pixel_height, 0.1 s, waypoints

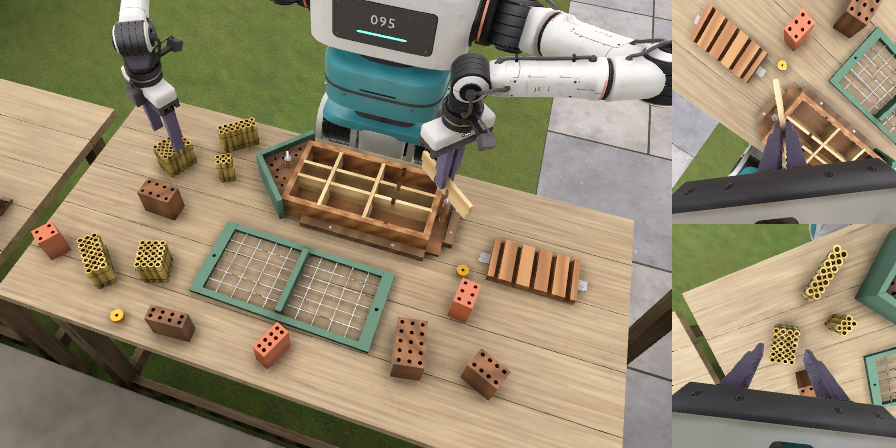R -373 925 860, 0 100 0, 69 0 -73, 74. L 220 866 687, 1 100 -1, -88 0 -48, 7. Base. Camera 1029, 0 83 56, 100 -1 0

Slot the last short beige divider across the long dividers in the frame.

R166133104500499500500 L422169163500546501493 B500500500
